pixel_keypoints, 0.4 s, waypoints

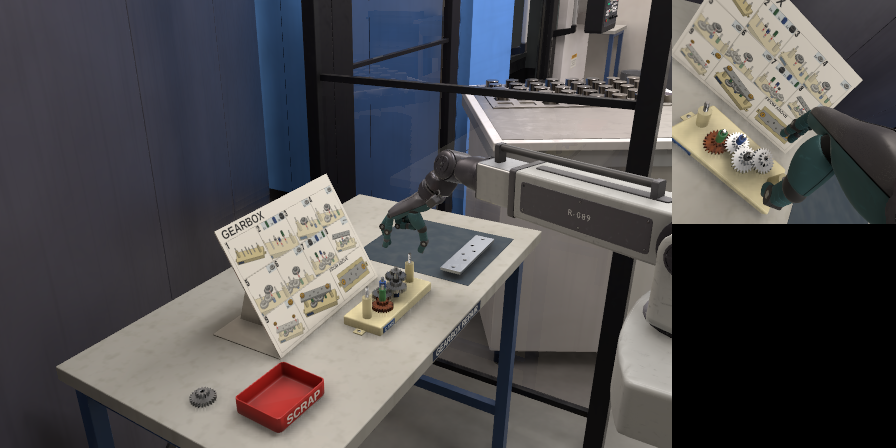R 159 48 1476, 4 92 39, -88 -16 45, 70, tips 15 5 122, 24 90 123, 7 90 123, -9 32 78, -18 32 70. Base. Camera 778, -3 -92 -39

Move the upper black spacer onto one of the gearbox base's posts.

R559490499578566498540554500t500500500i500500500m500500500r500500499l500500501 B500500500
